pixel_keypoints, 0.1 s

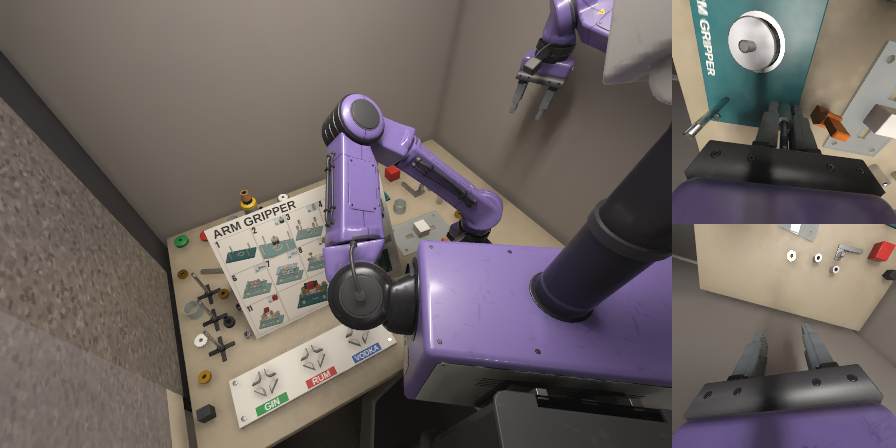R 468 -280 748, 7 64 76, -79 -44 44, 49. L 330 101 818, 8 64 77, -44 -67 60, 19. Base. Camera 747, -7 -64 -77

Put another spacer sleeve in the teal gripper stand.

R712251500 L633514500616545504627565496 B500500500
